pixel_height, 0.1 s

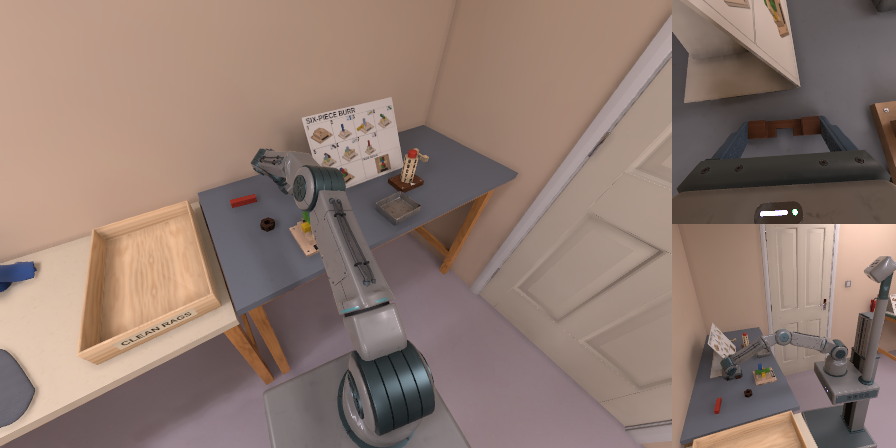R -119 618 777, 51 82 27, 47 0 -88, 95. Base. Camera 635, 0 71 70, 100 0 0

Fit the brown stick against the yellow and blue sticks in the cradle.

R304188047500496500490
